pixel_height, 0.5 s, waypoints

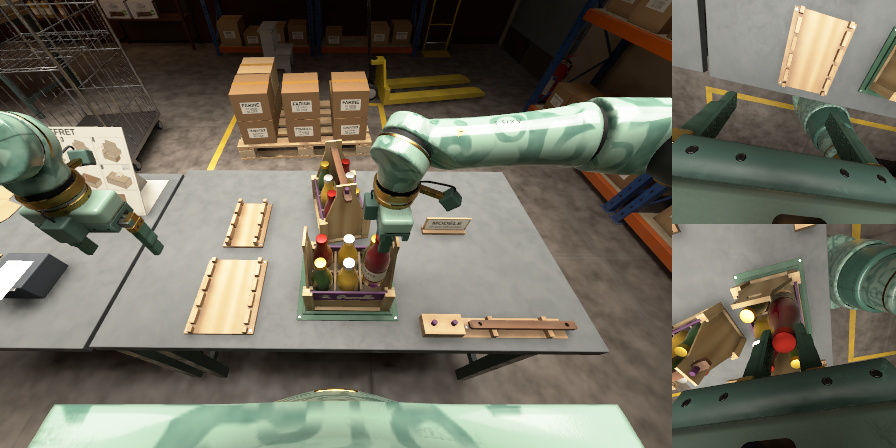R 92 410 287, 0 100 0, -1 0 -100, 27. L -381 383 251, 0 100 0, 100 0 0, 110. Base. Head 0 52. Camera 693, 0 78 62, 100 0 0

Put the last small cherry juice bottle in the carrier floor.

R382252233500500499490 L121246310 B500500500
